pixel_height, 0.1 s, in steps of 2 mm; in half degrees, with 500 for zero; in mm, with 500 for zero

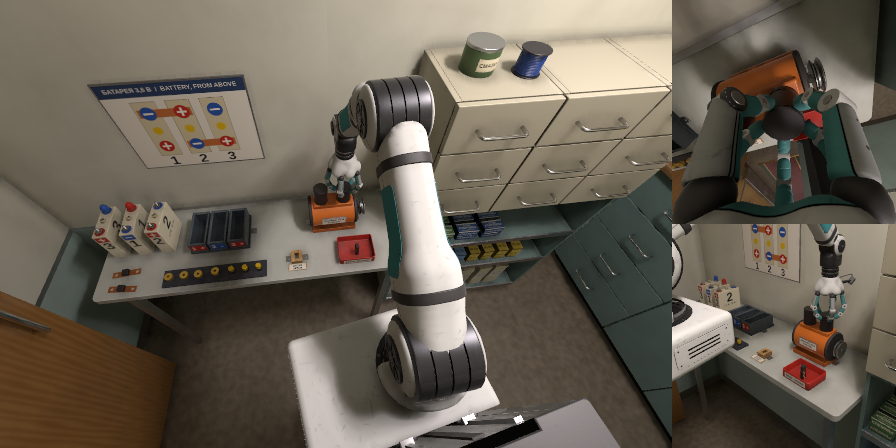R 28 783 698, 0 100 0, 39 0 -92, 46, tips 0 -31 146, 30 -10 147, 18 25 147, -19 25 146, -30 -10 147. Camera 1777, 0 82 57, 100 0 0

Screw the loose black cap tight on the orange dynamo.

R343186497500497500501t500499500i501499500m501500500r500501500l499501500
